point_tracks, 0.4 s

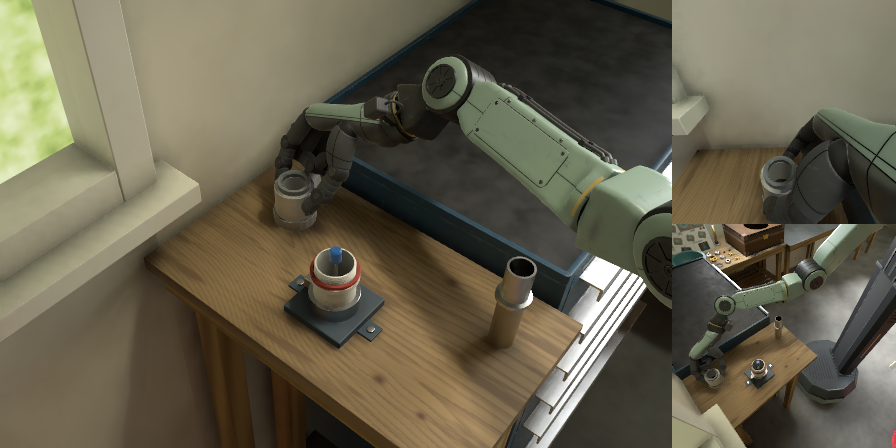R -53 -50 993, -51 79 34, -54 -60 59, 33, tips 19 20 149, 19 92 150, 8 52 89, -14 48 80. Camera 723, 2 -71 -71
0: (341.5, 111.2, 0.953)
1: (306.3, 197.1, 0.978)
2: (286.4, 174.9, 1.009)
3: (0.019, 0.020, 0.149)
4: (0.019, 0.092, 0.150)
5: (0.008, 0.052, 0.089)
6: (-0.014, 0.048, 0.080)

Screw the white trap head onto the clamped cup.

0: (341.5, 111.1, 0.952)
1: (302.7, 193.2, 0.983)
2: (289.7, 178.6, 1.004)
3: (0.020, 0.040, 0.146)
4: (0.022, 0.072, 0.147)
5: (0.008, 0.052, 0.085)
6: (-0.014, 0.048, 0.076)
